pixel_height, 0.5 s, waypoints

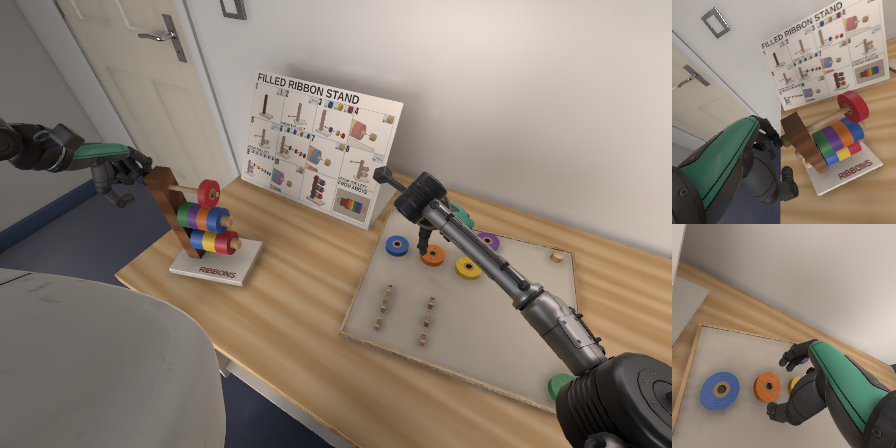R 187 532 449, 0 100 1, 79 -1 61, 58, tips 14 10 124, 24 83 125, 6 83 126, -10 40 66, -21 39 60. L -386 393 466, 17 98 -4, -24 1 -97, 19, tips 17 -24 106, 17 -71 107, 6 -44 74, -10 -40 66, -22 -39 59. Base. Camera 601, -3 72 69, 100 4 0

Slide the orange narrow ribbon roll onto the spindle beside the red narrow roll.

R432251029500498500501t500500500i500500500m500500500l501500499 L140193208500500500499t500500500i500501501m500500500l501501500 B500500500
